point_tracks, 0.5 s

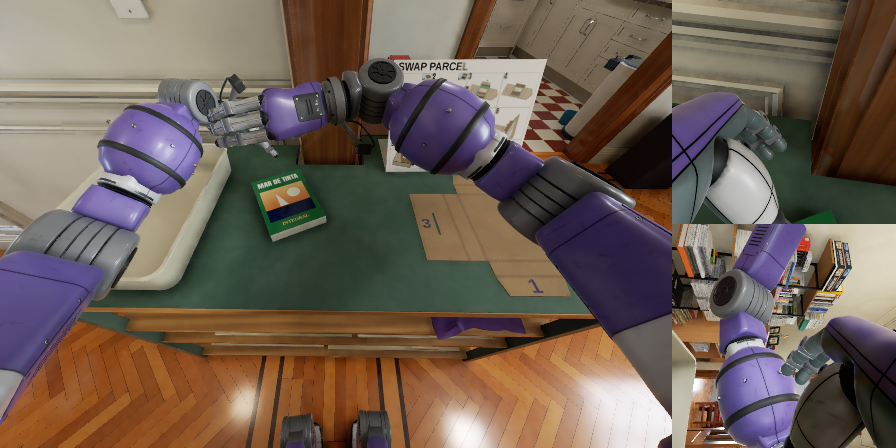R -147 -148 369, -88 0 47, -43 43 -79, 81, tips 15 -1 124, 21 95 126, 4 95 125, -13 96 121. L -177 -213 603, 56 42 71, 36 65 -67, 82, tips 15 2 125, 21 -95 125, 4 -96 125, -12 -96 122. Base. Camera 474, 0 -61 -79
0: (305.0, 116.8, 0.312)
1: (266.0, 130.1, 0.409)
2: (219.7, 137.2, 0.328)
3: (0.015, -0.001, 0.124)
4: (0.021, 0.095, 0.126)
5: (0.004, 0.095, 0.125)
6: (-0.013, 0.096, 0.121)
10: (229.4, 109.0, 0.518)
11: (272.7, 152.1, 0.569)
12: (266.4, 136.5, 0.637)
13: (0.015, 0.002, 0.125)
14: (0.021, -0.095, 0.125)
15: (0.004, -0.096, 0.125)
16: (-0.012, -0.096, 0.122)
base: (0.000, 0.000, 0.000)

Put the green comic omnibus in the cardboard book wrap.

0: (288.2, 153.5, 0.347)
1: (264.9, 158.4, 0.454)
2: (240.1, 197.0, 0.405)
4: (0.021, 0.094, 0.126)
10: (240.3, 109.2, 0.531)
11: (277.5, 155.3, 0.580)
12: (271.2, 141.0, 0.651)
14: (0.021, -0.095, 0.126)
15: (0.004, -0.095, 0.125)
16: (-0.012, -0.095, 0.122)
